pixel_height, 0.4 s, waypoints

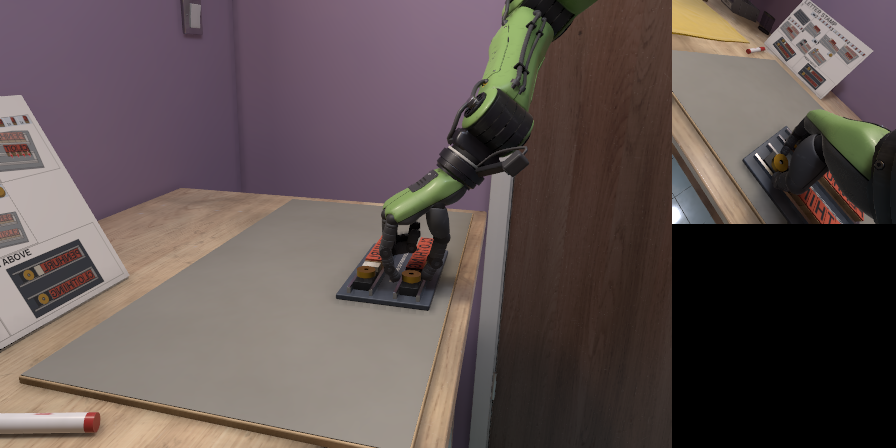R 100 276 693, 0 100 0, -100 0 -6, 15, tips 14 25 124, 16 68 125, 6 43 69, -10 40 62. Base. Camera 320, 0 29 96, 100 0 0

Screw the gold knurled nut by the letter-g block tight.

R411271044502464499495t501503500i499497500m500500505r500500503
